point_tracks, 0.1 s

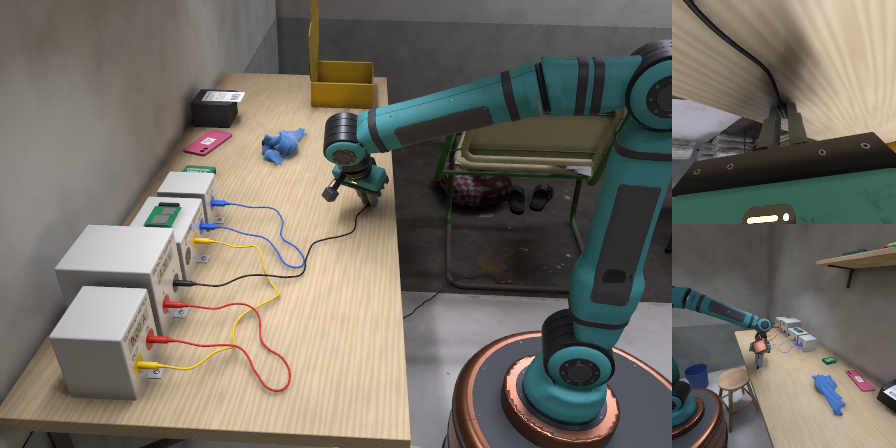R 78 -56 1284, 27 50 83, -83 -31 45, 12. Camera 675, 1 -83 -55
0: (356.7, 168.7, 1.184)
1: (374.8, 200.8, 1.276)
2: (363.0, 196.8, 1.291)

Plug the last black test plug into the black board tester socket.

0: (357.1, 168.9, 1.184)
1: (372.9, 200.3, 1.279)
2: (365.3, 197.7, 1.288)
